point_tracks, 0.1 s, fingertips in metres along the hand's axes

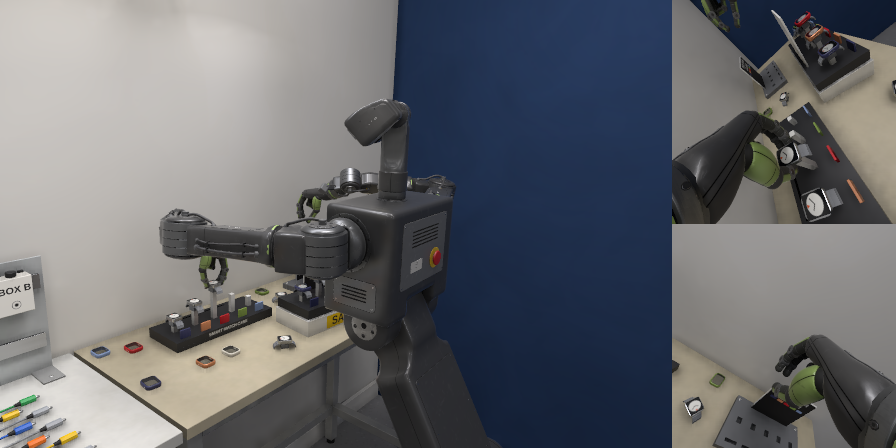R -104 -24 1689, -33 84 43, -73 -51 45, 16, tips 15 31 125, 24 62 125, 6 62 125, -10 40 66, -22 39 59. L -360 169 1465, -2 97 26, -62 19 -76, 28, tips 15 -23 124, 24 -66 126, 7 -67 125, -10 -42 56, -22 -42 51. Base. Camera 657, 3 -97 -23
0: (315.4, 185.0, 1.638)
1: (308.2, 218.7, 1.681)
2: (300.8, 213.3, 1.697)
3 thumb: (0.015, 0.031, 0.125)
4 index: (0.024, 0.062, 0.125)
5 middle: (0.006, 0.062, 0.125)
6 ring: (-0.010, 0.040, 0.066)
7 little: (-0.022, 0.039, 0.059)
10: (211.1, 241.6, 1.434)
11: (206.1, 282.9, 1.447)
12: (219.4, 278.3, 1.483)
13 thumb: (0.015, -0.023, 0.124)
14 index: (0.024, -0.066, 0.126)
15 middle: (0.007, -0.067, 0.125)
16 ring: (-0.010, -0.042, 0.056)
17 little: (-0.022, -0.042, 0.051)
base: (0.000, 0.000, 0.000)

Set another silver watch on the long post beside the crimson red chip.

0: (315.4, 185.0, 1.637)
1: (308.2, 218.7, 1.681)
2: (300.8, 213.3, 1.697)
7 little: (-0.021, 0.039, 0.060)
10: (211.0, 243.0, 1.435)
11: (208.0, 283.5, 1.453)
12: (217.2, 280.3, 1.478)
13 thumb: (0.016, -0.036, 0.122)
14 index: (0.023, -0.058, 0.124)
15 middle: (0.006, -0.063, 0.124)
17 little: (-0.021, -0.041, 0.052)
